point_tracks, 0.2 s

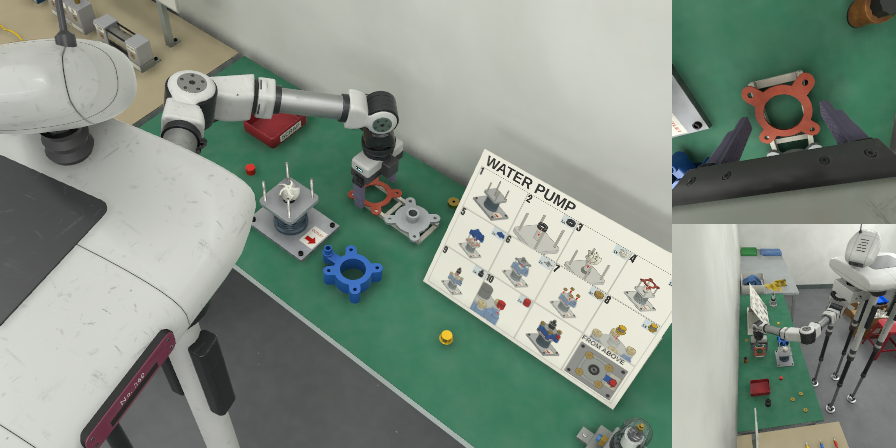R 86 -76 1618, 0 62 78, 69 -57 45, 92. Base. Camera 1250, -1 -62 -78
0: (377.0, 149.1, 1.525)
1: (357.0, 202.2, 1.593)
2: (391.6, 174.0, 1.644)
base: (0.000, 0.000, 0.000)

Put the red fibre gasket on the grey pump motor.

0: (376.9, 151.8, 1.531)
1: (357.0, 204.6, 1.599)
2: (391.4, 176.4, 1.650)
